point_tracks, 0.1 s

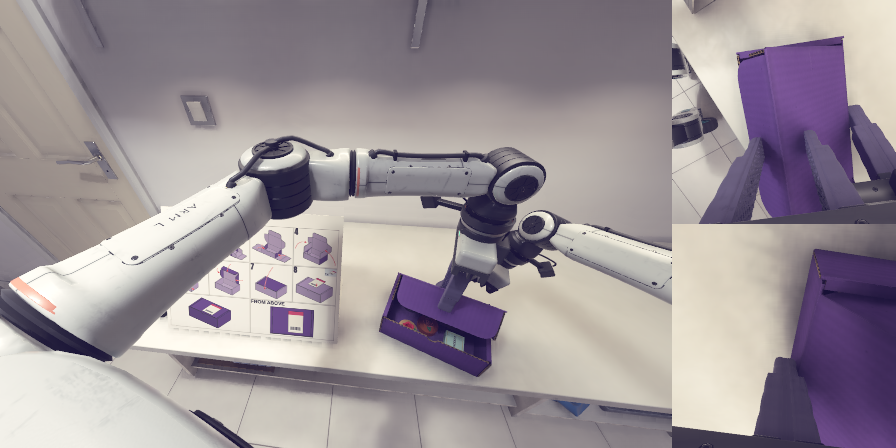R 277 164 594, -40 59 70, -45 54 -71, 0. L 224 141 459, 0 79 61, 45 -54 71, 44. Base. Head 26 38. Camera 556, 0 -79 -62
0: (480.2, 264.8, 0.510)
1: (441.7, 283.3, 0.601)
2: (440.8, 289.0, 0.587)
10: (467.9, 250.5, 0.386)
11: (448.0, 281.7, 0.482)
12: (444.8, 306.0, 0.436)
base: (0.000, 0.000, 0.000)
head: (0.454, 0.665)

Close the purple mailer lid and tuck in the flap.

0: (480.1, 264.8, 0.510)
1: (441.7, 283.3, 0.601)
2: (440.8, 289.0, 0.587)
10: (464.8, 265.6, 0.375)
11: (447.5, 283.4, 0.482)
12: (442.5, 309.8, 0.447)
